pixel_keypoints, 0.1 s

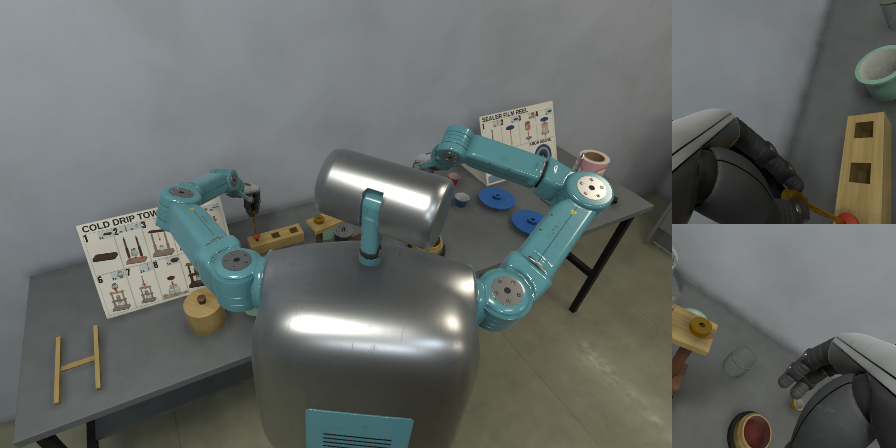R 234 -94 1158, 0 76 65, -17 -64 75, 75, tips 15 2 124, 21 91 126, 4 91 125. L -283 -44 1462, -1 76 65, -35 61 -71, 6, tips 14 -34 125, 21 -56 126, 4 -55 125. Base. Camera 1104, 2 -76 -65

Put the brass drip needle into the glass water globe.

R591389500591461502581433497t500500500i500500500m500500500 L412423481415469485417464480t502490497i500509497m500502499 B500500500
